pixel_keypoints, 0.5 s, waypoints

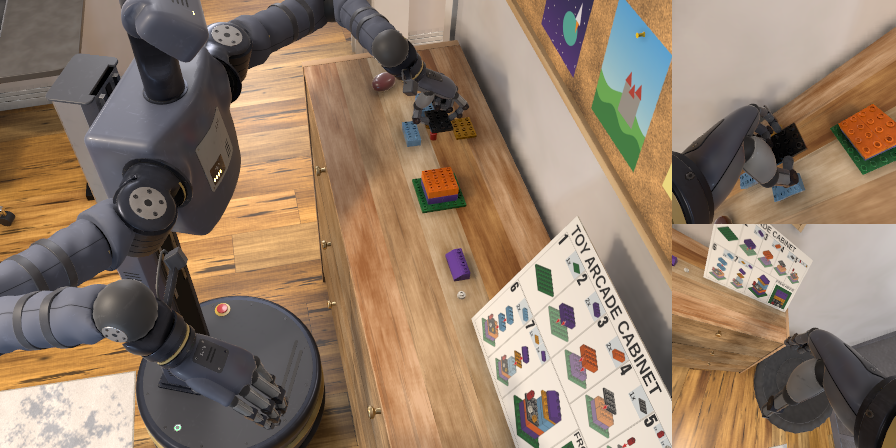R -132 230 1004, 4 64 76, 97 14 -17, 96, tips 15 -12 123, 21 106 124, 4 106 125, -13 107 122, -28 104 102. L 222 -220 1605, 5 68 73, -99 15 -7, 26, tips 17 -19 107, 16 -76 108, 6 -45 63, -10 -43 56, -22 -42 51. Base. Camera 1187, -4 -64 -77

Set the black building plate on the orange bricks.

R389683500362739500443762500 L596346464586415464601413463t500487496i502513495m500500500r500501500l501500500 B500500500
